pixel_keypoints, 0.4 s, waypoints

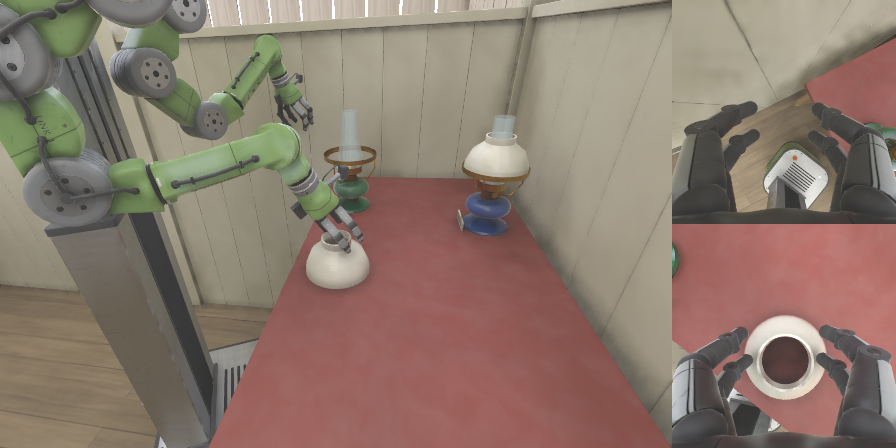R 13 20 747, 47 63 62, 47 41 -78, 78, tips 19 -47 147, 18 47 146, -18 47 147, -18 -47 147. L -129 -358 1170, 29 63 72, 79 26 -55, 59, tips 19 38 146, 18 -38 146, -18 -37 146, -18 38 146. Base. Camera 1277, -5 -87 -49

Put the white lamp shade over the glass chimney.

R478458500497501488513523512t500509500i500489500m500490500r500510500 L449302500472350497454347502t500500500i500500500m500500500r500500500 B500500500
